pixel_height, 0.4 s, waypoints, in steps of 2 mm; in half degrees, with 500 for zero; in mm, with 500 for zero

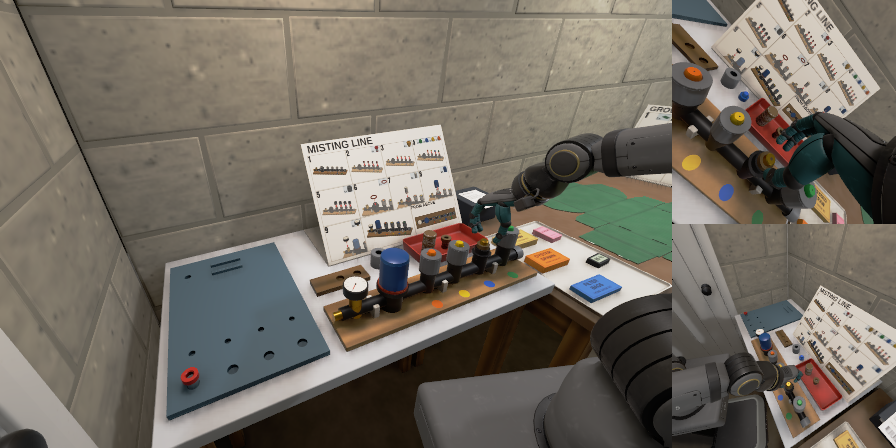R 305 342 543, 0 100 0, -42 0 91, 36, tips 12 15 104, 20 64 105, 5 63 105. Camera 1283, -1 50 87, 100 3 0

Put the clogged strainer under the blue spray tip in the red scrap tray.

R484242459500500500497t500503500i500497500m500498500
